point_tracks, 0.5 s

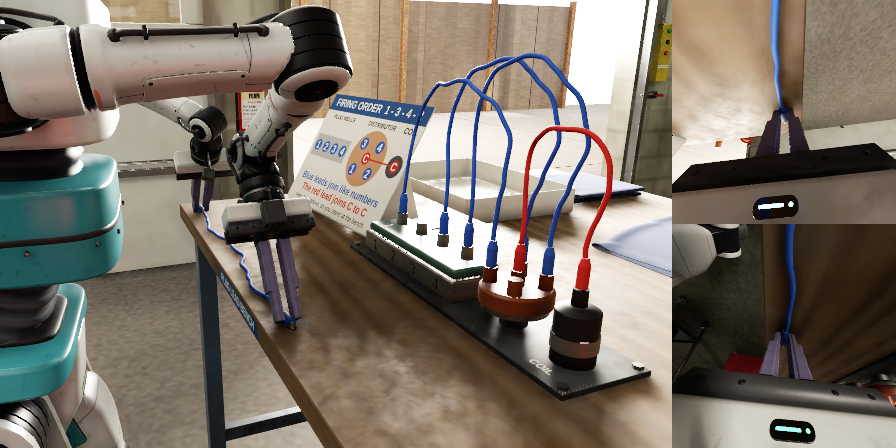R -71 127 845, 22 93 -28, 92 -11 37, 13. L -326 -45 1420, -23 63 74, -92 11 -38, 13. Base. Camera 380, 0 -96 -28
0: (269.9, 233.2, 0.878)
1: (274.5, 313.7, 0.839)
2: (296.7, 310.0, 0.851)
10: (203.0, 169.6, 1.331)
11: (192.7, 205.1, 1.414)
12: (206.6, 203.7, 1.426)
base: (0.000, 0.000, 0.000)

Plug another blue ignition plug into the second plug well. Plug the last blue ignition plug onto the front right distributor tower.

0: (284.0, 193.0, 0.840)
1: (287.4, 277.3, 0.819)
2: (301.6, 275.7, 0.825)
10: (208.3, 139.7, 1.318)
11: (200.4, 182.2, 1.390)
12: (208.8, 181.4, 1.399)
